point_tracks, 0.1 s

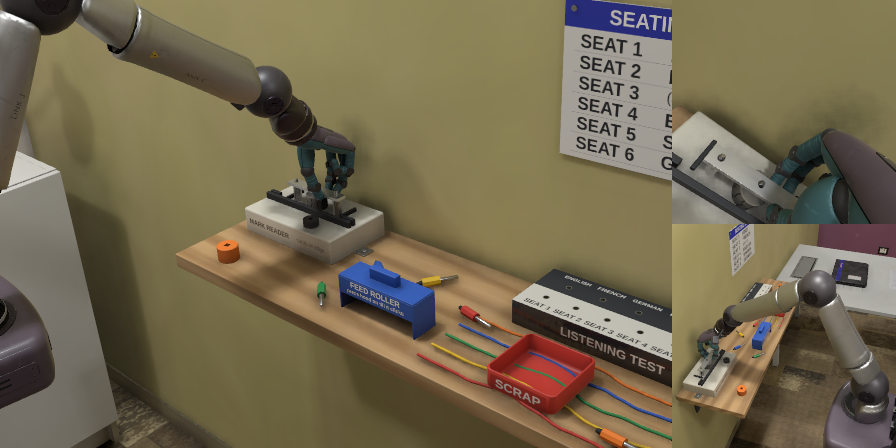R -17 -57 1484, 8 89 45, 70 -37 61, 15, tips 15 32 124, 24 62 126, 6 62 125, -10 40 63, -21 39 57. Base. Camera 701, -8 -89 -45
0: (318.3, 121.2, 1.430)
1: (317.2, 192.7, 1.474)
2: (331.9, 185.5, 1.495)
3: (0.015, 0.032, 0.124)
4: (0.024, 0.062, 0.126)
5: (0.006, 0.062, 0.125)
6: (-0.010, 0.040, 0.063)
7: (-0.021, 0.039, 0.057)
base: (0.000, 0.000, 0.000)

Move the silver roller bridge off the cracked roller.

0: (318.0, 114.0, 1.425)
1: (320.1, 184.4, 1.473)
2: (328.6, 180.3, 1.485)
3: (0.017, 0.052, 0.117)
4: (0.022, 0.049, 0.122)
5: (0.006, 0.053, 0.121)
6: (-0.010, 0.040, 0.060)
7: (-0.020, 0.039, 0.055)
